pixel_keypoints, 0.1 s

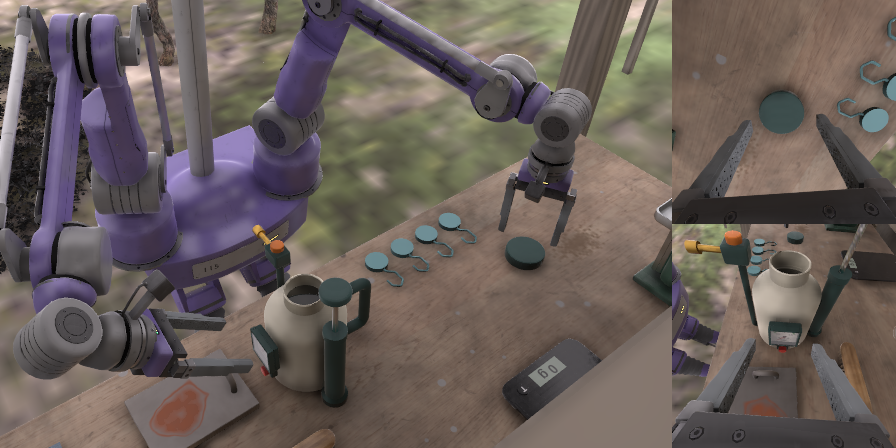R -145 162 859, 64 17 75, 55 58 -60, 70. L 340 13 1120, 0 72 69, -92 -28 29, 80. Camera 845, 1 -72 -69

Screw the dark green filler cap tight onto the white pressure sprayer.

R319674502 L706433501663498501719522501
